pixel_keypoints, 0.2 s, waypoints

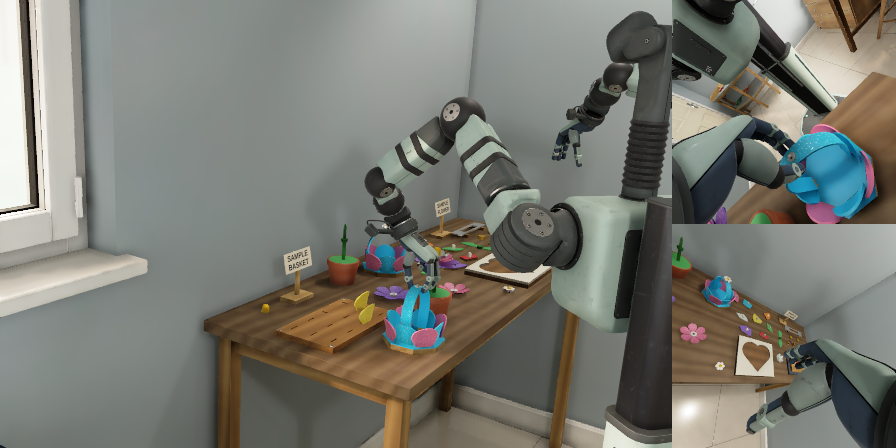R 579 -161 1826, -5 97 24, -28 -25 93, 81, tips 13 -10 103, 18 89 104, 3 90 105, -11 90 102. L 183 137 1613, -7 97 25, -87 -18 46, 19, tips 13 -22 104, 20 -54 105, 5 -54 105, -8 -36 47. Base. Camera 653, 5 -97 -24

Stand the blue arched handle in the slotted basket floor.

R734331500 L586516501576592499586595503t500499500i500501499m500501499r500500500 B500500500
